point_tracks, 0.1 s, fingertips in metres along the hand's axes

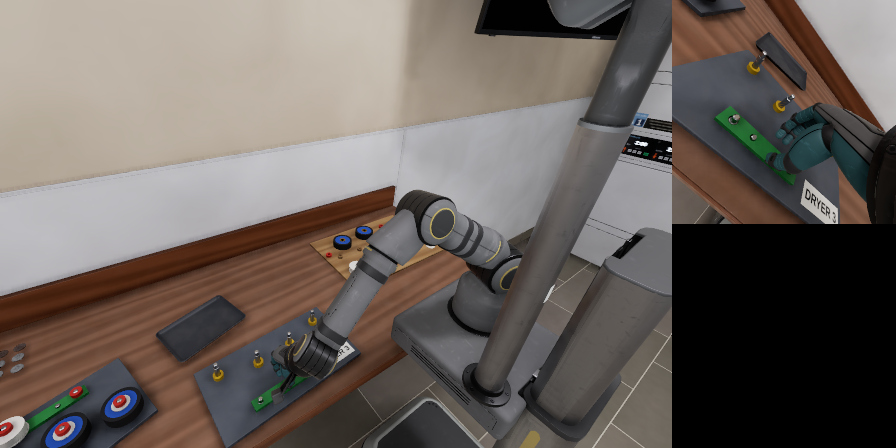R -115 347 713, -3 85 52, -61 -43 67, 24, tips 14 21 104, 18 57 105, 4 58 105. Base. Camera 1540, 3 -86 -51
0: (280.8, 341.5, 0.650)
1: (289.2, 383.7, 0.698)
2: (279.4, 369.1, 0.727)
3 thumb: (0.014, 0.021, 0.104)
4 index: (0.018, 0.057, 0.105)
5 middle: (0.004, 0.058, 0.105)
base: (0.000, 0.000, 0.000)

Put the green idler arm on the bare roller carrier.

0: (287.4, 320.1, 0.655)
1: (296.9, 365.6, 0.699)
2: (284.0, 347.9, 0.737)
3 thumb: (0.013, 0.012, 0.104)
4 index: (0.018, 0.066, 0.105)
5 middle: (0.004, 0.067, 0.105)
